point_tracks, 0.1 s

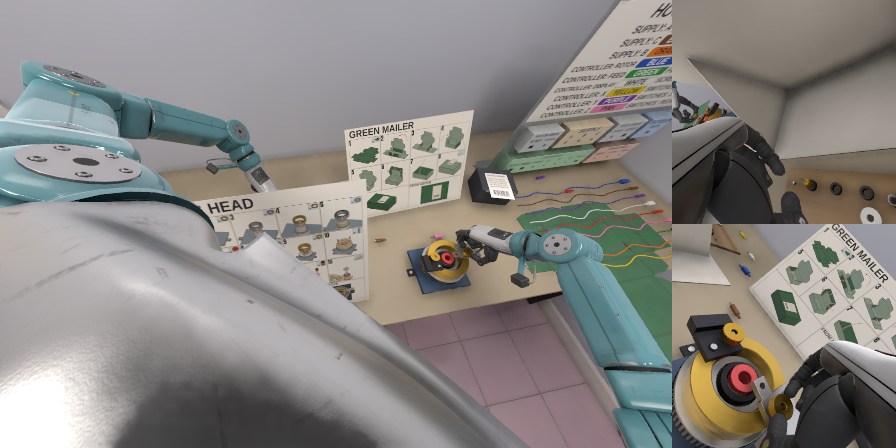R 367 80 624, 1 53 85, -49 -74 47, 11, tips 17 30 106, 17 68 108, 7 44 74. L -201 -54 701, 0 53 85, -75 -56 35, 11, tips 17 -28 107, 18 -66 107, 6 -44 74. Base. Head 39 58. Camera 674, 0 -53 -85
0: (492.1, 230.1, 0.522)
1: (471.0, 256.3, 0.617)
2: (462.6, 247.5, 0.631)
3: (0.017, 0.030, 0.106)
4: (0.017, 0.068, 0.108)
5: (0.007, 0.044, 0.074)
10: (259.8, 179.2, 0.599)
11: (267.6, 203.1, 0.707)
12: (274.1, 208.5, 0.696)
13: (0.017, -0.028, 0.107)
14: (0.018, -0.066, 0.107)
15: (0.006, -0.044, 0.074)
base: (0.000, 0.000, 0.000)
head: (0.681, 1.017)

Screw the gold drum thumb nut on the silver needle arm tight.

0: (492.2, 230.4, 0.522)
1: (468.0, 255.1, 0.619)
2: (465.4, 248.5, 0.629)
3: (0.018, 0.037, 0.103)
4: (0.019, 0.059, 0.105)
5: (0.007, 0.044, 0.071)
10: (259.7, 179.2, 0.599)
11: (267.5, 203.1, 0.707)
12: (274.0, 208.5, 0.696)
14: (0.018, -0.066, 0.108)
base: (0.000, 0.000, 0.001)
